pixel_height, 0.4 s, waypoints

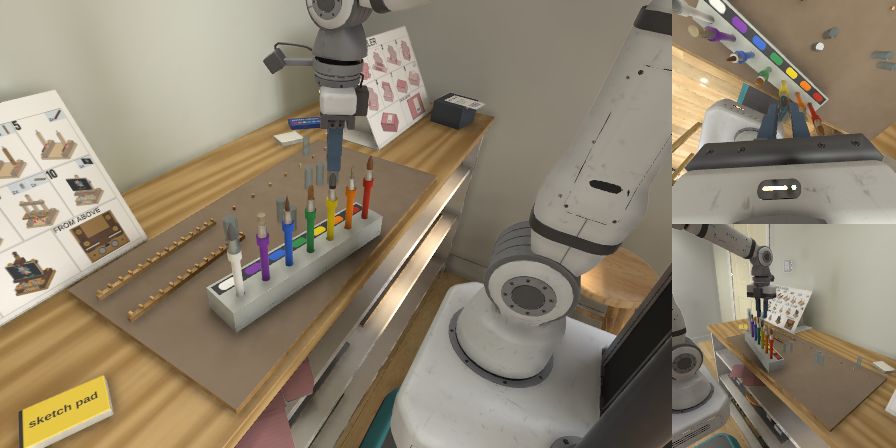R 9 285 560, 0 100 0, -5 0 100, 18. Base. Camera 502, 3 59 81, 100 -5 0

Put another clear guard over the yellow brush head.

R332174189500500500497 B500500500
